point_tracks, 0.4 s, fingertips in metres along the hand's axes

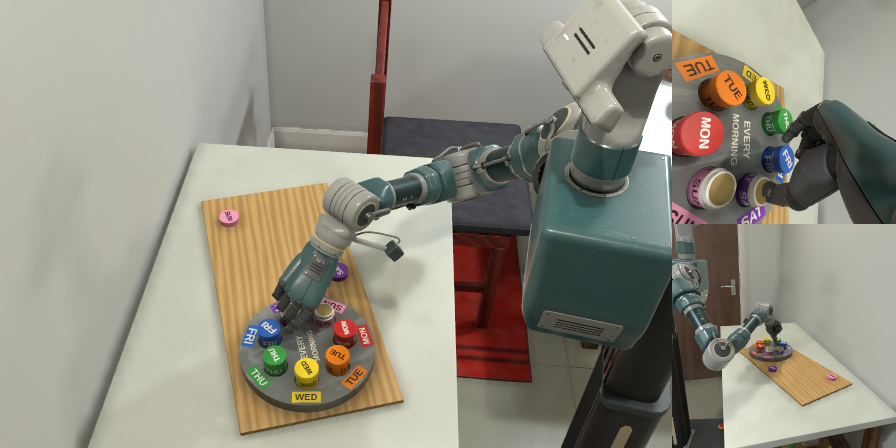R -68 156 1306, -36 58 72, -33 65 -69, 34, tips 15 13 124, 15 80 125, 7 43 74, -10 40 66, -21 39 59. Base. Camera 1110, 1 -72 -69
0: (319.7, 276.5, 1.219)
1: (301.0, 302.3, 1.325)
2: (289.6, 325.0, 1.288)
3 thumb: (0.015, 0.013, 0.124)
4 index: (0.015, 0.080, 0.125)
5 middle: (0.007, 0.043, 0.074)
6 ring: (-0.010, 0.040, 0.066)
7 little: (-0.021, 0.039, 0.059)
base: (0.000, 0.000, 0.000)

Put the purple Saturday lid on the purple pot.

0: (342.0, 244.0, 1.290)
1: (324.5, 270.4, 1.397)
2: (312.6, 290.7, 1.361)
5 middle: (0.007, 0.044, 0.073)
6 ring: (-0.010, 0.040, 0.065)
